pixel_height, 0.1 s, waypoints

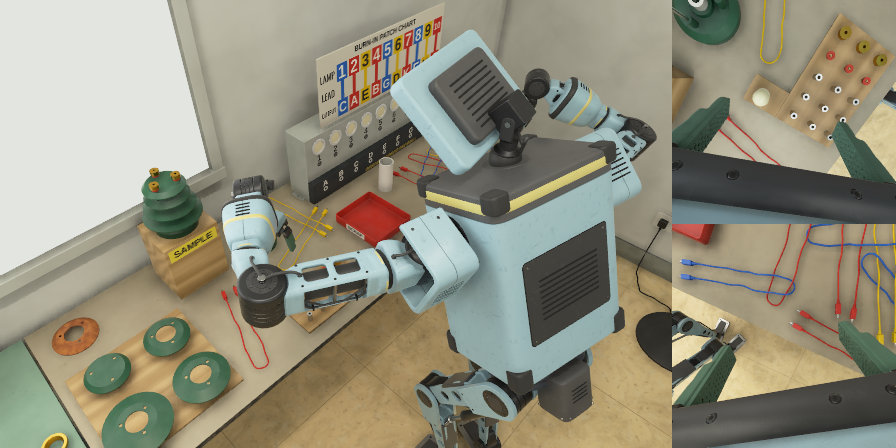R 485 921 1367, -35 94 6, 16 0 99, 110. L -201 956 974, 12 97 21, 89 -1 -45, 110. Base. Camera 1163, -2 68 73, 100 3 0

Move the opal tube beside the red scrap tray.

R498138242501500500500 L272239207500501501500 B513476557
